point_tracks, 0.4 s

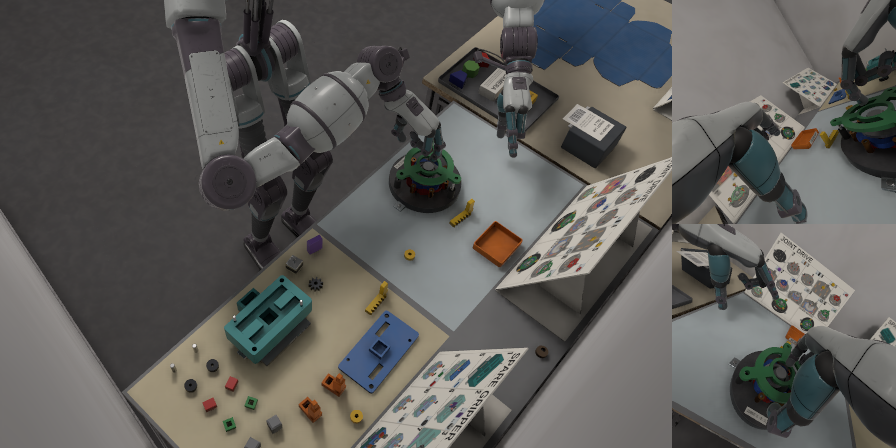R 201 -192 1683, 0 57 82, 77 53 -36, 49, tips 25 13 148, 22 109 151, 8 55 93. L 432 -208 1696, -4 90 44, 0 -44 90, 85, tips 21 14 152, 22 -129 153, 9 -54 93. Base. Camera 2249, 3 -56 -83
0: (420.5, 112.6, 1.584)
1: (404.3, 139.7, 1.695)
2: (426.7, 153.1, 1.670)
3: (0.025, 0.013, 0.148)
4: (0.022, 0.109, 0.151)
5: (0.008, 0.055, 0.093)
10: (513.7, 93.8, 1.643)
11: (501.6, 133.7, 1.743)
12: (511.1, 147.5, 1.649)
13: (0.021, 0.014, 0.152)
14: (0.022, -0.129, 0.153)
15: (0.009, -0.054, 0.093)
base: (0.000, 0.000, 0.000)

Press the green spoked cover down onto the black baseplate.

0: (420.5, 112.6, 1.584)
1: (399.0, 136.5, 1.701)
2: (432.2, 156.4, 1.664)
3: (0.022, -0.014, 0.151)
4: (0.022, 0.130, 0.153)
5: (0.008, 0.054, 0.092)
10: (513.8, 93.8, 1.643)
11: (501.7, 133.7, 1.743)
12: (511.2, 147.6, 1.649)
13: (0.021, 0.013, 0.152)
15: (0.009, -0.054, 0.092)
